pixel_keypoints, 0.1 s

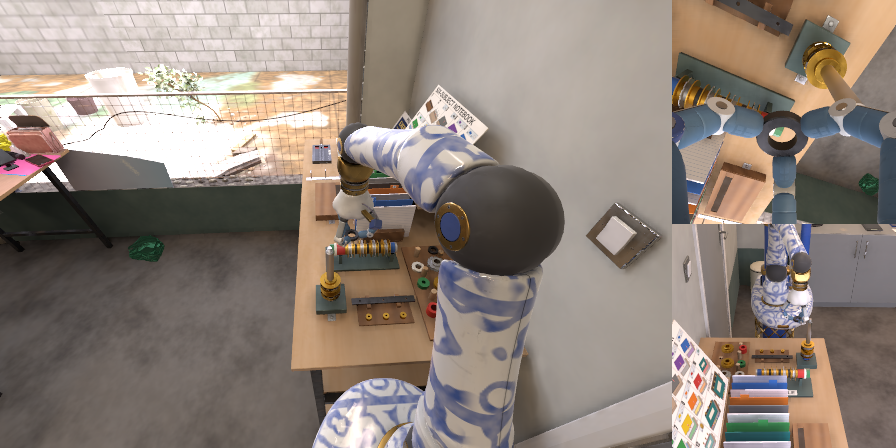R 38 32 680, 0 73 68, -100 -3 2, 30, tips 0 -25 131, 19 10 132, -19 11 132. Base. Camera 735, 0 -74 -68

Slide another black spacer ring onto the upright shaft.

R499471478506528480491528480t500508495i489493493m510495495
